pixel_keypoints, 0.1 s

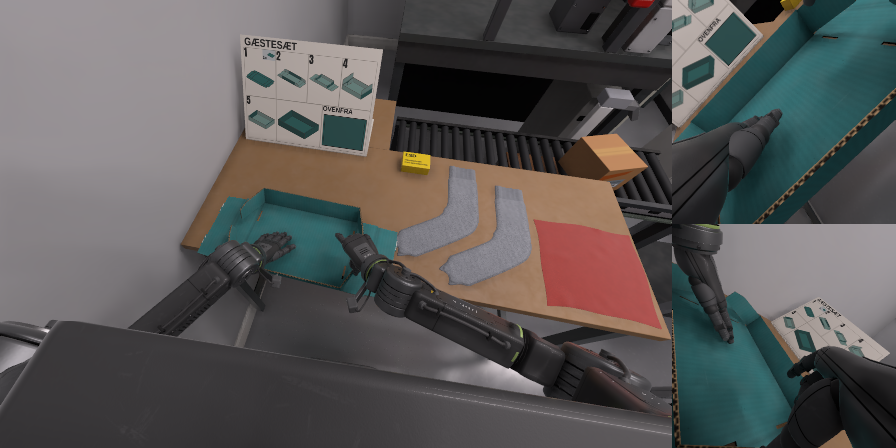R 26 71 669, -17 20 97, -43 -90 10, 61, tips 13 -11 103, 13 89 103, 5 37 63, -9 33 56, -18 33 50. L -158 108 722, -3 59 81, -29 77 -57, 25, tips 47 -87 62, 22 -120 81, 4 -129 86, -15 -122 82, -34 -103 71. Base. Head 8 59. Camera 1474, 0 -52 -86

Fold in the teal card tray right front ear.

R510524509506556508493514507t500501500i500500500m500500501r500500500l500500500 L431523508436569509441555499t500500500i500500500m501511511r500501500 B500500500
